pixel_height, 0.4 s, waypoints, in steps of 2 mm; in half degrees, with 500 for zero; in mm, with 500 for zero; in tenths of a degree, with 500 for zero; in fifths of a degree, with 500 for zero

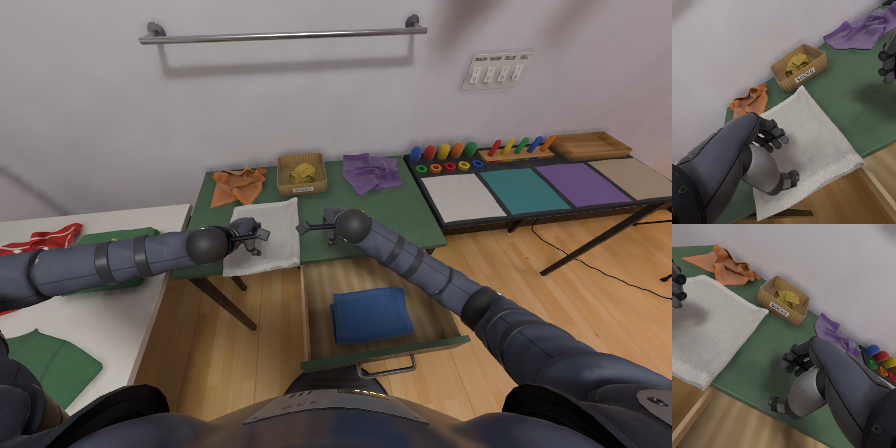R -22 550 390, -14 99 5, -15 -7 99, 43, tips 15 18 124, 21 75 126, 4 76 125, -12 76 122, -28 78 110. L -226 550 358, 13 99 9, 14 8 -99, 42, tips 15 -18 124, 21 -76 125, 4 -75 125, -12 -76 122, -27 -77 109. Base. Head 0 52. Camera 1457, 0 79 62, 100 0 0

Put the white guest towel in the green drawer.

R292221433498500500501t500500500i500500500m500500500r500500500l500500500 L231228434498499499501t500500500m501499500r500500500l500500500 B500500500 E501500
